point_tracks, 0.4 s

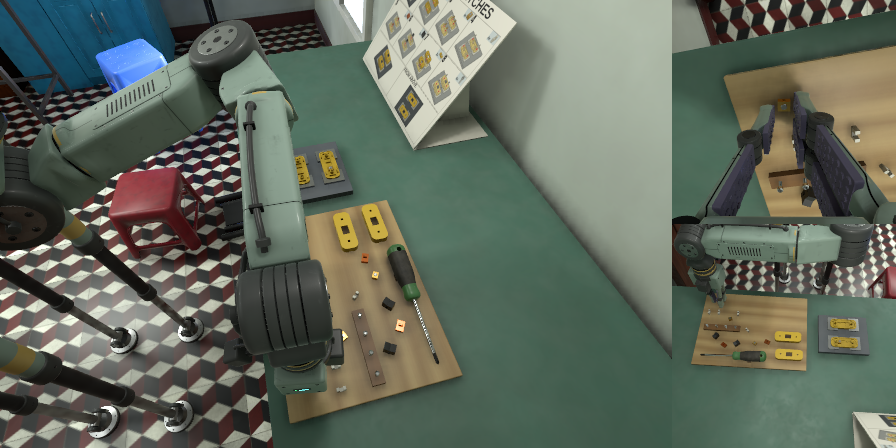R -36 212 482, 2 59 81, -6 -81 59, 17. Camera 552, -2 -59 -81
0: (301.0, 347.9, 0.385)
1: (309.9, 386.8, 0.472)
2: (309.3, 358.8, 0.493)

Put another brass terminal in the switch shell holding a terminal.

0: (301.8, 349.1, 0.390)
1: (310.5, 387.5, 0.476)
2: (309.9, 359.7, 0.498)
